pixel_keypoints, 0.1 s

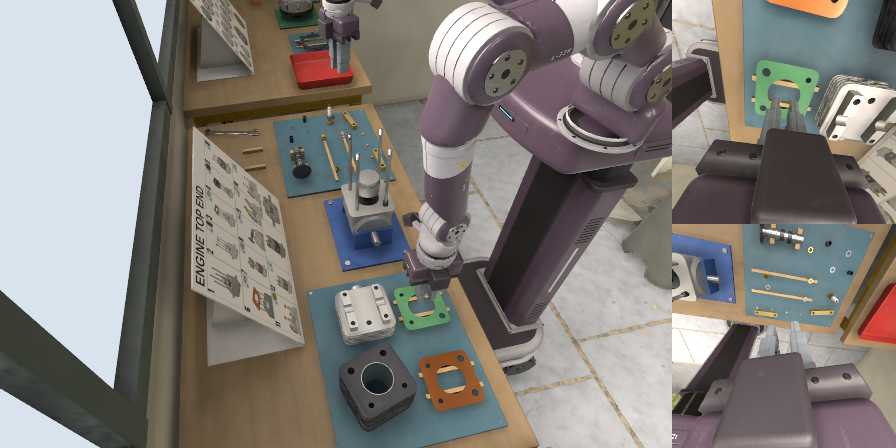R 9 -383 1013, 3 66 75, -53 -62 57, 20. L 178 137 843, 2 66 75, -98 17 -12, 13. Base. Camera 787, -2 -66 -75

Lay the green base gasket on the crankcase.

R502185500 L596548504 B500500500
